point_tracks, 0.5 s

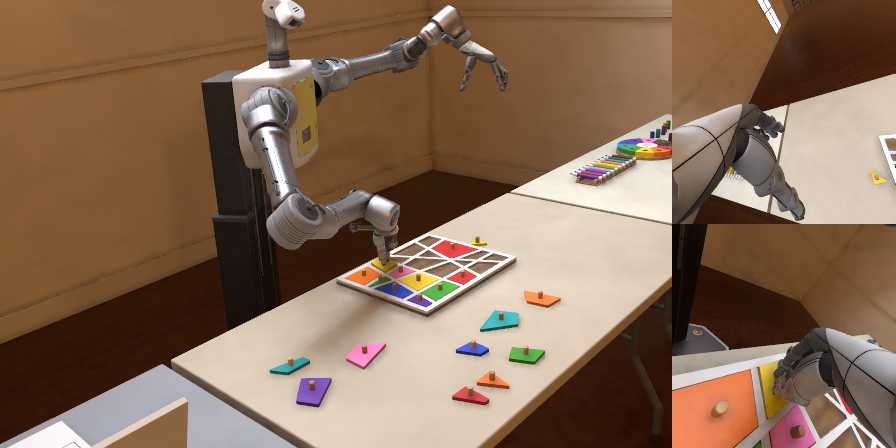R 142 102 2092, 10 89 45, 10 -46 88, 5, tips 17 40 135, 26 63 136, 7 60 136, -11 44 67. L 459 -428 2213, 7 93 35, -97 -2 25, 104, tips 9 10 133, 25 -112 135, 7 -113 135, -11 -113 131. Base. Camera 892, -7 -93 -35
0: (380.0, 221.6, 2.038)
1: (382.8, 259.6, 2.081)
2: (383.1, 255.5, 2.103)
3: (0.017, 0.040, 0.135)
4: (0.026, 0.063, 0.136)
5: (0.007, 0.060, 0.136)
6: (-0.011, 0.044, 0.067)
10: (481.5, 47.5, 2.170)
11: (461.2, 87.0, 2.228)
12: (501.4, 86.1, 2.197)
13: (0.009, 0.010, 0.133)
14: (0.025, -0.112, 0.135)
15: (0.007, -0.113, 0.135)
16: (-0.011, -0.113, 0.131)
base: (0.000, 0.000, 0.000)

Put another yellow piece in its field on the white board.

0: (381.5, 222.4, 2.055)
1: (383.4, 261.4, 2.089)
2: (383.6, 258.6, 2.107)
3: (0.018, 0.044, 0.134)
4: (0.025, 0.060, 0.135)
5: (0.007, 0.057, 0.135)
6: (-0.011, 0.044, 0.068)
10: (481.4, 47.5, 2.170)
11: (461.2, 87.0, 2.228)
12: (501.4, 86.1, 2.197)
